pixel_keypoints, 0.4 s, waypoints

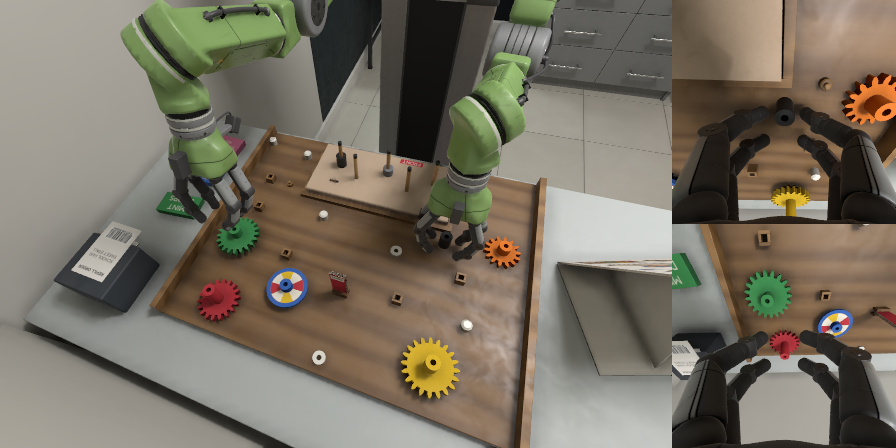R -193 -19 558, 0 73 68, 93 25 -26, 34, tips 18 -25 146, 18 25 146, -18 24 146, -18 -24 146. L 201 36 617, 3 68 74, 93 25 -27, 34, tips 18 25 147, 18 -25 147, -18 -24 146, -18 25 147. Base. Camera 596, -9 -54 -84

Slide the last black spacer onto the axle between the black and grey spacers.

R365387500t500500500i500500500m500501500r500500500 L623456501617531505598524497t500489500i500511500m500510500r500489500 B500500500
